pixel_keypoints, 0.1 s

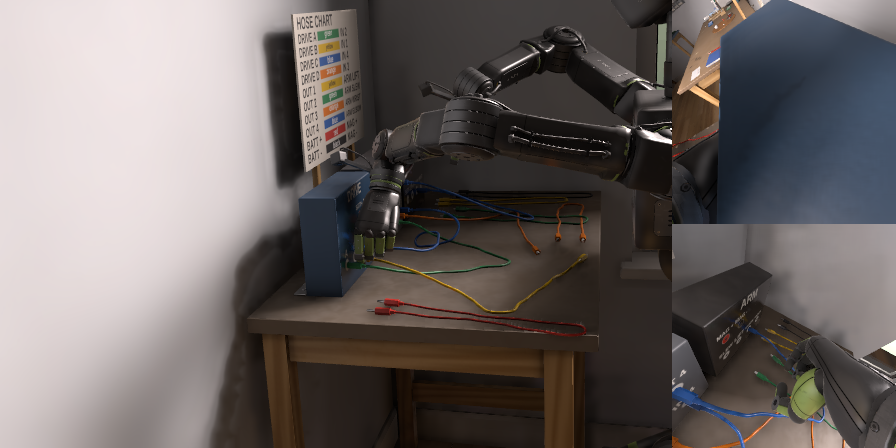R 273 -135 1851, -15 93 32, 30 -27 92, 10, tips 17 29 107, 18 65 108, 6 43 74, -10 40 66, -21 39 60. L 56 74 1526, -4 91 41, 27 -38 88, 0, tips 16 -36 105, 19 -57 108, 6 -45 63, -10 -43 56, -22 -41 51. Base. Camera 504, -7 -96 -26

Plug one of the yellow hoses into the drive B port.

R628334500616412502618409499t500500500i500500500m500500500r500500500l500500500 L529468502526553500524558503t503486492i503515490m500501501r500501500l500500500 B500500500
